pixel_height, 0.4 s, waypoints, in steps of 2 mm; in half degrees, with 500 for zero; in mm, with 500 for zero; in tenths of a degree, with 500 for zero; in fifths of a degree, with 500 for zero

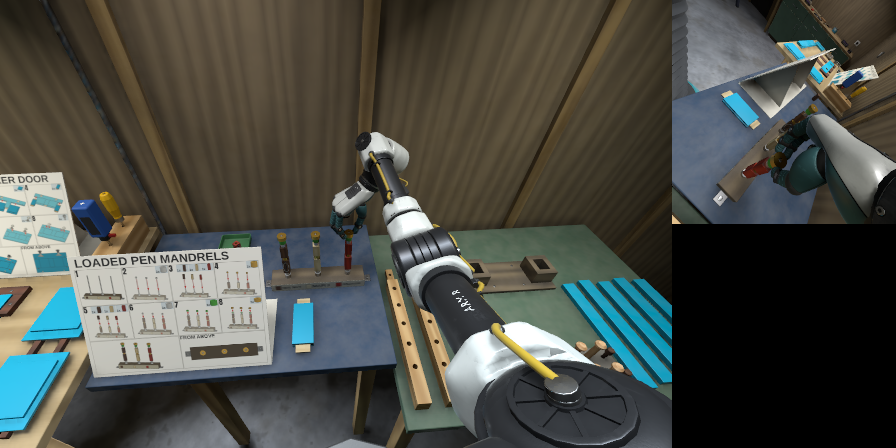R 33 552 593, 0 100 0, -94 0 -33, 18, tips 15 29 124, 23 63 126, 6 60 125, -10 40 64, -21 39 57. Base. Head -33 41. Camera 1557, 0 66 75, 100 0 0

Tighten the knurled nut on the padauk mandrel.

R348231502499559499484t501510498i499495498m500495498r500500496l501501496 B500500500
